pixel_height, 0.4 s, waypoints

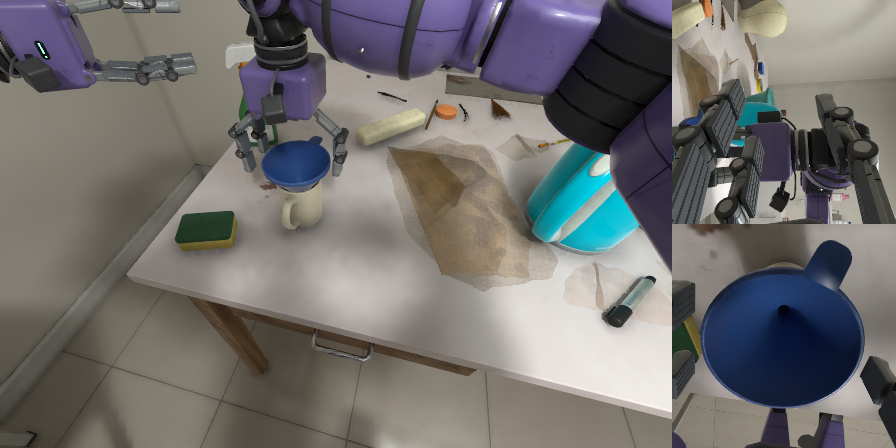R -65 312 389, 0 100 -1, 96 -1 -26, 128. L -226 143 456, 91 7 41, 1 -99 15, 54. Head 14 50. Camera 437, 0 77 64, 100 0 0

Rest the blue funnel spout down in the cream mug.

R297134187 L171036294 E500499
